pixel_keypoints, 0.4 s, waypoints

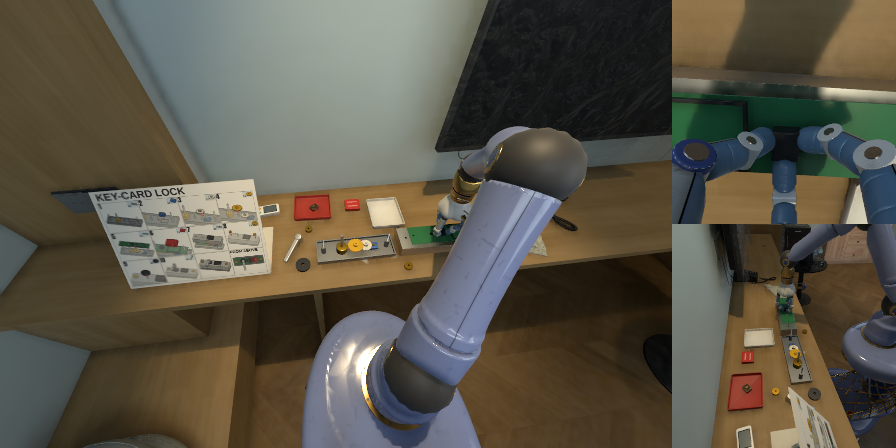R 350 18 791, 2 63 78, -93 -27 24, 16, tips 0 -16 147, 15 10 146, -12 7 146. Camera 701, 0 -63 -78

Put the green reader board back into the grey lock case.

R606459460598501466590499462t500516492i480485487m517490489
